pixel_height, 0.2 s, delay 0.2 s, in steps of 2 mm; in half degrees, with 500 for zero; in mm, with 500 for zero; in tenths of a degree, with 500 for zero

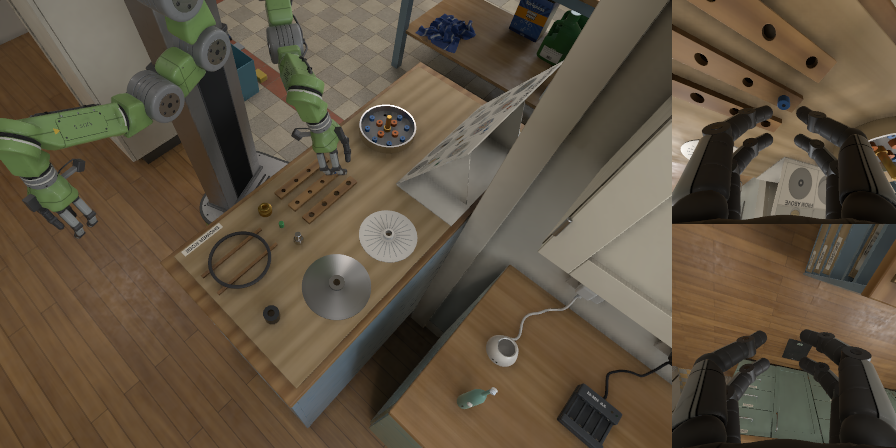R -590 833 466, -6 99 -13, 90 0 -43, 36, tips 18 -26 146, 18 26 147, -18 26 147, -18 -26 147. L 26 898 697, 33 94 -8, 24 0 97, 26, tips 19 21 147, 18 -21 147, -18 -21 147, -18 21 147. Base. Camera 1835, 2 87 49, 100 -2 0

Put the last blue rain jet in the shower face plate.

R073223501500500500499t500500500i500500500m500500500r500500500 L338165467499531500501t500500500i500500500m500500500r500500500 B500500500
